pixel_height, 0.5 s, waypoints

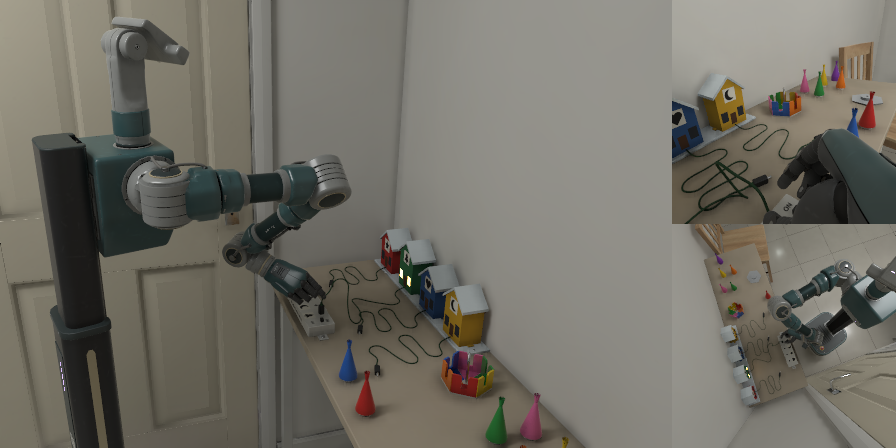R -29 736 1384, 63 72 29, 60 -20 -78, 13, tips 15 27 124, 15 67 126, 7 43 74, -10 40 65, -21 39 59. Base. Camera 829, 1 37 93, 100 -3 0

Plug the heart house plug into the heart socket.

R325279136469485524499t500500500i500500500m500500500r500500501l500500501 B500500500
